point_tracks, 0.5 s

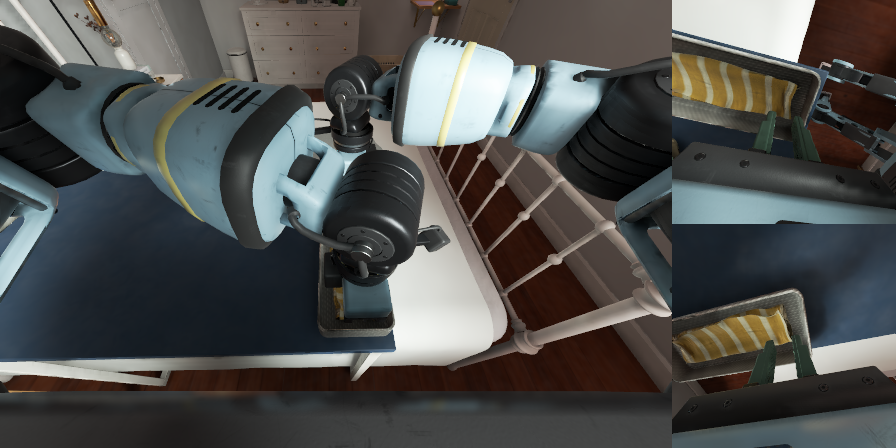R 27 -62 484, 0 65 76, -1 -76 65, 24. L 30 111 348, -1 59 81, 3 81 -59, 24. Base. Head 0 52. Camera 1232, 0 -62 -78
0: (350.3, 143.3, 0.393)
1: (348.1, 201.5, 0.470)
2: (347.1, 187.8, 0.498)
10: (362.7, 259.0, 0.251)
11: (355.6, 309.3, 0.335)
12: (353.3, 281.3, 0.361)
base: (0.000, 0.000, 0.000)
head: (0.000, 0.899)

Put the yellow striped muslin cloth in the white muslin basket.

0: (361.8, 135.4, 0.378)
1: (356.2, 203.7, 0.442)
2: (353.7, 177.1, 0.497)
10: (350.7, 252.5, 0.237)
11: (349.2, 322.3, 0.309)
12: (346.0, 265.4, 0.359)
